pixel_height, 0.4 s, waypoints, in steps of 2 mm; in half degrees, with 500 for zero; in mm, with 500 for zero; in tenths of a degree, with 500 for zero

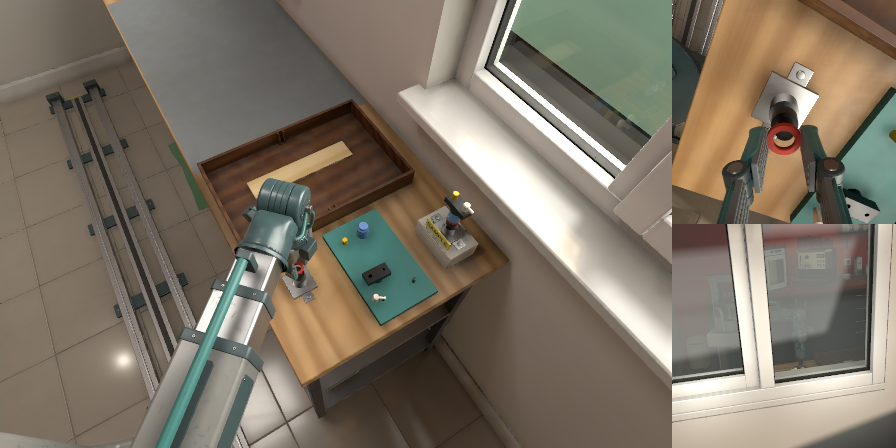R -87 789 388, 0 100 0, 51 0 86, 26. Base. Camera 1659, -1 85 53, 100 1 0

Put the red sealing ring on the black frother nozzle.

R296266431500500500474
